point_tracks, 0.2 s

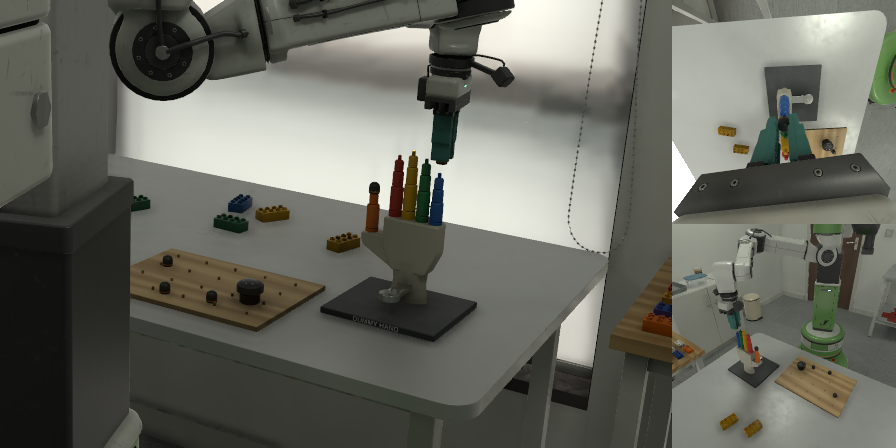R 168 -113 1704, -7 95 29, -35 25 -90, 17. Base. Camera 651, 6 -95 -29
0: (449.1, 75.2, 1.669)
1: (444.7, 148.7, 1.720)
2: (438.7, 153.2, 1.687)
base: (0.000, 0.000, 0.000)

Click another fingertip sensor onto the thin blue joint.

0: (448.1, 82.3, 1.673)
1: (442.2, 156.6, 1.717)
2: (438.9, 159.1, 1.699)
